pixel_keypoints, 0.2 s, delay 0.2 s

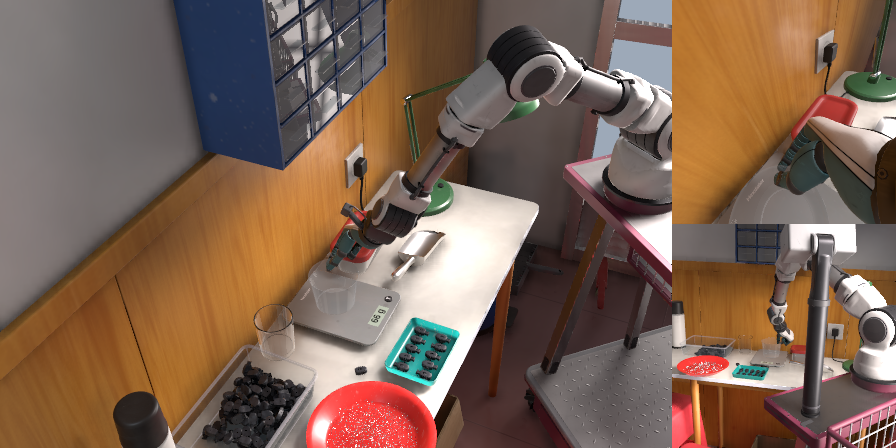R -10 86 1616, -57 75 34, 5 -39 92, 0, tips 15 38 124, 16 55 126, 6 45 63, -10 43 56. Camera 1154, -6 -78 -62

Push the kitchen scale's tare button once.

R526496500494561497495552503t500490500i499511500m500499507r500498508
